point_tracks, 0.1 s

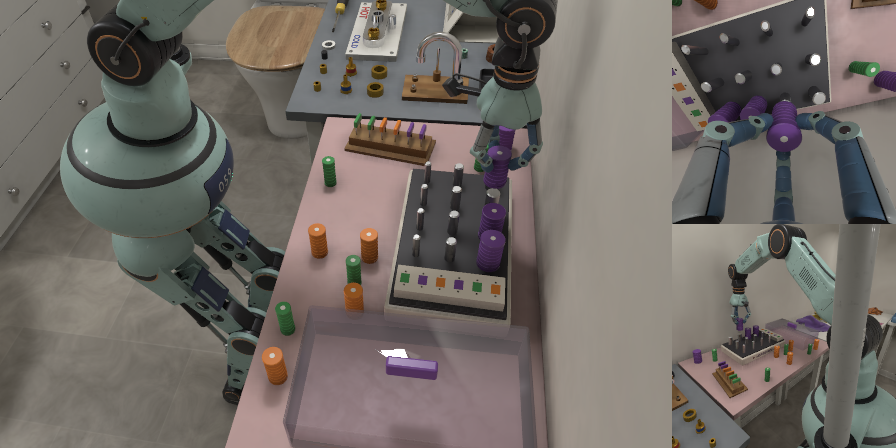R 264 -107 942, 6 68 73, 82 -45 35, 30, tips 0 -23 146, 20 12 146, -20 11 146. Base. Camera 814, -7 -67 -74
0: (509.9, 95.0, 0.854)
1: (486.7, 163.5, 0.933)
2: (508.8, 150.9, 0.951)
3: (0.000, -0.023, 0.146)
4: (0.020, 0.012, 0.146)
5: (-0.020, 0.011, 0.146)
base: (0.000, 0.000, 0.000)

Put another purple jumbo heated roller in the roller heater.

0: (509.3, 103.3, 0.865)
1: (489.7, 168.4, 0.947)
2: (505.1, 159.5, 0.959)
3: (0.000, -0.013, 0.142)
4: (0.007, 0.005, 0.140)
5: (-0.008, 0.002, 0.140)
